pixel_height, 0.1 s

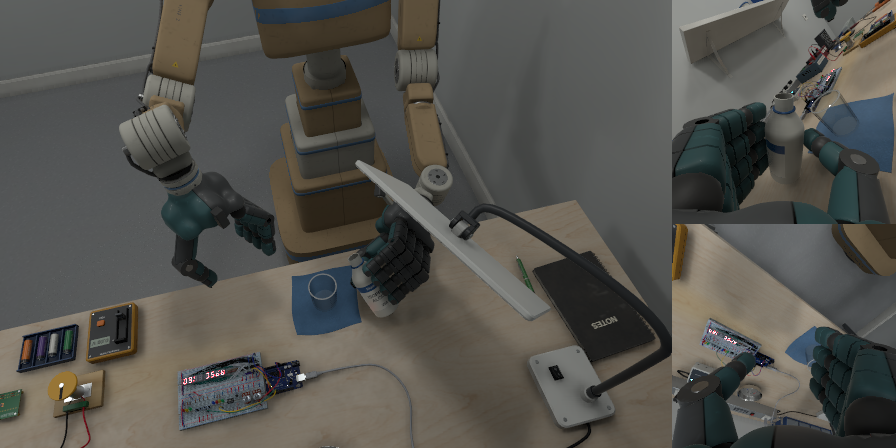R -227 691 398, 18 97 -17, 67 0 74, 84, tips 0 -56 180, 43 53 184, 14 53 184, -14 53 184, -43 53 184. L 35 786 391, -55 2 -84, -61 67 42, 48, tips 0 40 180, 43 -35 184, 14 -35 184, -14 -35 184, -43 -35 184. Camera 875, -4 83 55, 100 5 0

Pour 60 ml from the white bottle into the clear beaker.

R230253185500500500501t500499500i500500500m500501500r500500500l500500500 L370288092494500484485t500490498i500505499m500505499r500505499l500505499
